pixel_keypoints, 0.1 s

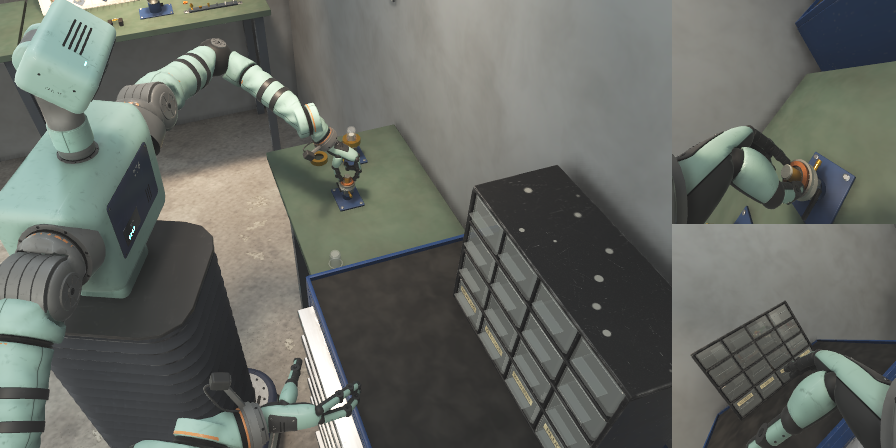R -15 229 848, 46 -49 73, 89 29 -37, 81, tips 13 -10 103, 18 89 104, 3 90 105. L 32 -124 1511, 4 74 68, -100 5 0, 13, tips 13 -21 104, 13 -57 105, 6 -36 59. Base. Camera 1069, -4 -70 -71

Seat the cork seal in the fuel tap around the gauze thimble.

R447817500 L510374500504430500519429500t500503501i500495501m500500502 B500500500
